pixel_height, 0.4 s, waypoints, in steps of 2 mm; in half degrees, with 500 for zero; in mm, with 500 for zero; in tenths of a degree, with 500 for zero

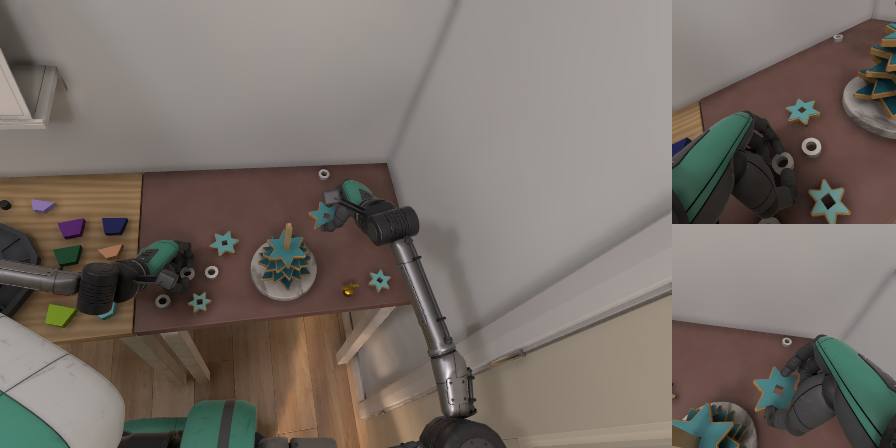R 96 717 436, -41 91 6, 14 0 99, 27, tips 16 16 124, 15 71 125, 6 45 63, -10 43 56, -22 42 51. L -172 833 336, 40 92 -1, -4 0 -100, 10, tips 18 -28 107, 18 -63 108, 6 -44 65, -10 -41 58, -21 -40 53. Base. Camera 1667, 13 86 50, 99 -15 0

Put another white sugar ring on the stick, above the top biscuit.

R327213475500500500485t501514498i502488498m500500500r500500500l501499500 L215254453499500500490t500497498i502509496m500499498r499499499l500499499 B500500500
